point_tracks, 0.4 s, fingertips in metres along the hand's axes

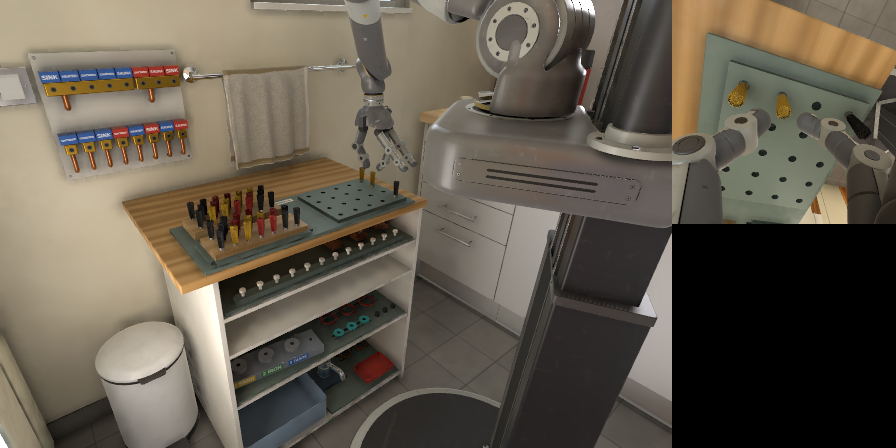R 115 -190 1233, 3 91 42, 79 23 -56, 25, tips 0 -25 176, 30 122 159, 0 23 178, -30 123 158. Base. Camera 485, 1 -89 -45
0: (372.4, 122.6, 1.182)
1: (366.1, 160.7, 1.245)
2: (378.3, 162.8, 1.220)
3 thumb: (0.000, -0.025, 0.176)
4 index: (0.030, 0.122, 0.159)
5 middle: (0.000, 0.023, 0.178)
6 ring: (-0.030, 0.123, 0.158)
base: (0.000, 0.000, 0.000)

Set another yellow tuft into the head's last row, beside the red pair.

0: (372.0, 130.3, 1.192)
1: (367.6, 168.0, 1.251)
2: (376.0, 169.6, 1.234)
3 thumb: (0.000, -0.017, 0.176)
4 index: (0.030, 0.125, 0.157)
5 middle: (0.000, 0.016, 0.178)
6 ring: (-0.030, 0.124, 0.157)
